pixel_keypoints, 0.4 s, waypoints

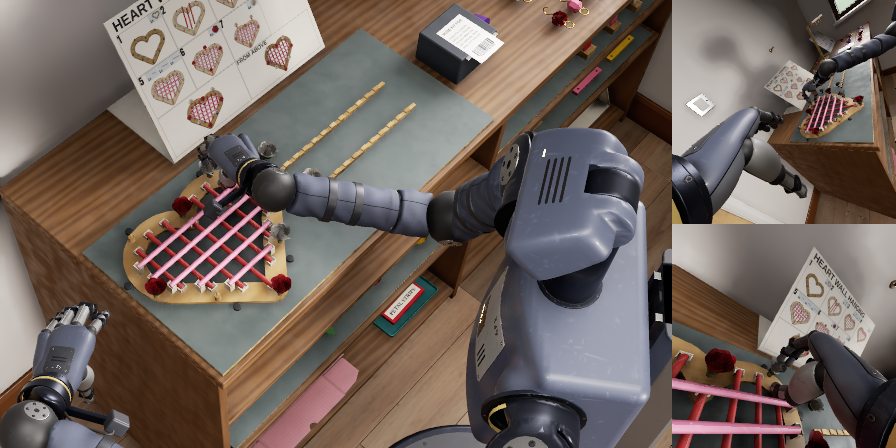R -218 -97 1934, -27 22 94, -48 -87 7, 33, tips 15 23 125, 24 71 125, 6 72 124, -10 40 66, -22 39 59. L -343 186 1507, 3 18 98, -10 98 -17, 96, tips 15 12 123, 21 -106 124, 4 -106 125, -13 -107 122, -28 -104 102. Camera 1621, 5 -56 -83

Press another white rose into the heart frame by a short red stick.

R390393503388443502372402503t500496500i499503500m501500502r500500500l500500500 L235685501252755501264633501
